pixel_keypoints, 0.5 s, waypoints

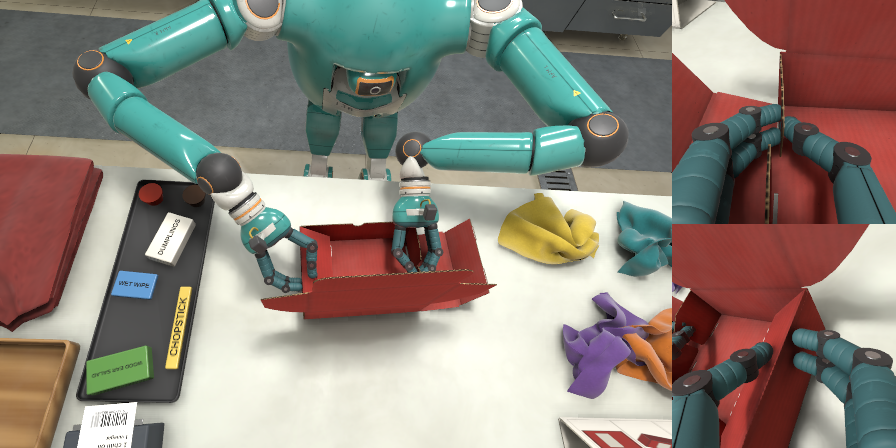R -60 99 691, 57 77 30, -82 56 10, 16, tips 0 -18 143, 12 15 144, -12 16 145. L 157 92 737, 2 100 5, -99 3 -11, 0, tips 0 5 145, 12 -8 146, -12 -8 146. Base. Camera 742, 7 -43 -90

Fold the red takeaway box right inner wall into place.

R418518495475573493458594498t500498502i500502502m500500502 L577480514574571508582570508t500476486i500519490m500517491 B500500500
